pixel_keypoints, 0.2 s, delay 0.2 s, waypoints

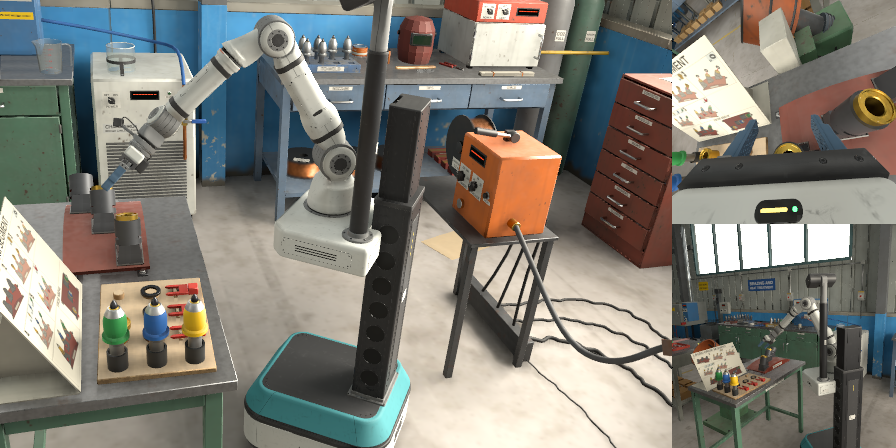R -604 -103 1817, -64 76 -9, -26 -10 96, 76. Base. Camera 999, 8 -89 -45

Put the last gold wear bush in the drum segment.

R309415458280474458278464458 B501500500
